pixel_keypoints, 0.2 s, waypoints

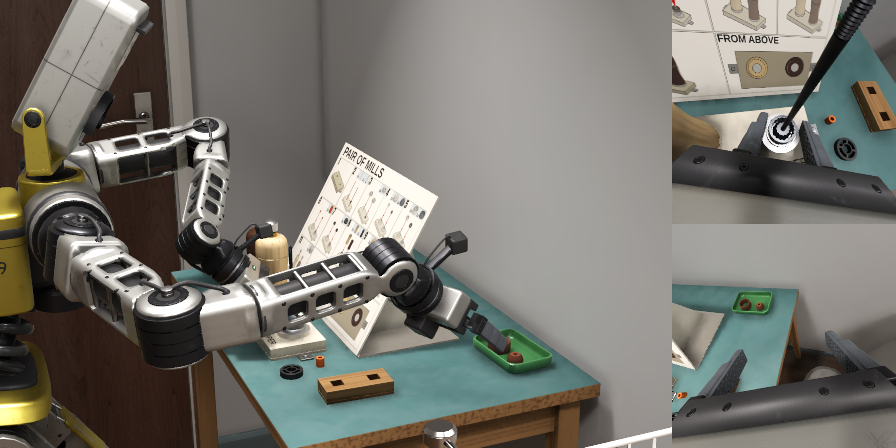R 186 151 1519, 56 46 69, 68 21 -70, 110. L -74 158 1834, 76 62 21, 2 31 -95, 45. Base. Camera 773, -2 -95 -31

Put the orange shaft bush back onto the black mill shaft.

R586605500595638500664676500 L397565498450640496451616500 B500500500
